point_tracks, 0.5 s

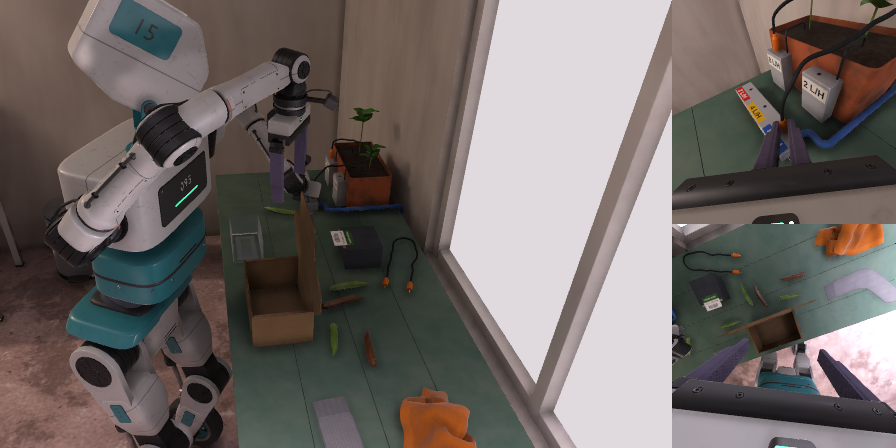R -103 -92 1278, -6 84 54, -28 51 -81, 128. L -82 -105 2000, 21 10 97, 95 21 -23, 14. Base. Camera 1052, 6 -84 -54
0: (288.8, 130.4, 1.213)
1: (299.3, 166.5, 1.338)
2: (275.7, 196.8, 1.218)
10: (301.8, 187.0, 1.883)
11: (315.8, 193.6, 1.996)
12: (306.4, 191.6, 2.003)
base: (0.000, 0.000, 0.000)

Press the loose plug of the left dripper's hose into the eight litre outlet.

0: (288.8, 130.6, 1.213)
1: (299.3, 166.6, 1.338)
2: (275.7, 196.9, 1.218)
10: (301.8, 187.1, 1.883)
11: (317.6, 194.0, 1.994)
12: (304.6, 191.2, 2.005)
